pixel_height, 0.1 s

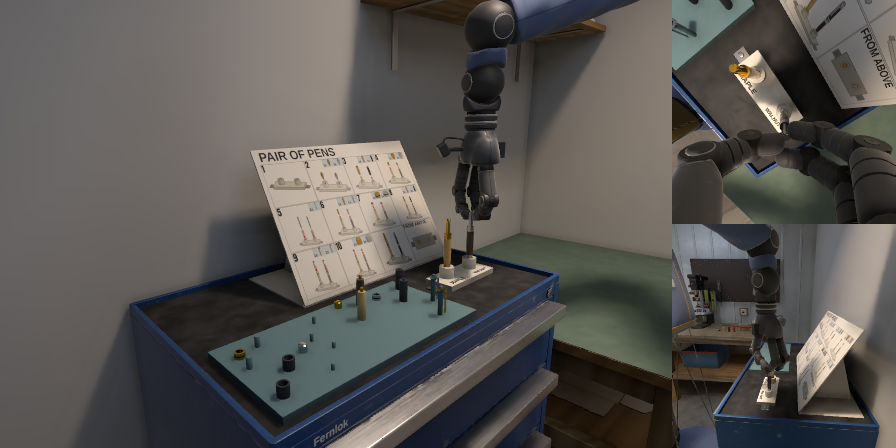R 279 196 843, 0 100 0, -6 0 100, 0, tips 0 -11 158, 15 13 160, -15 1 156. Base. Camera 312, -1 23 97, 100 2 0

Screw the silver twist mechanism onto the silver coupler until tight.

R474218115500508500500t500512492i500485493m500497498 B500500500
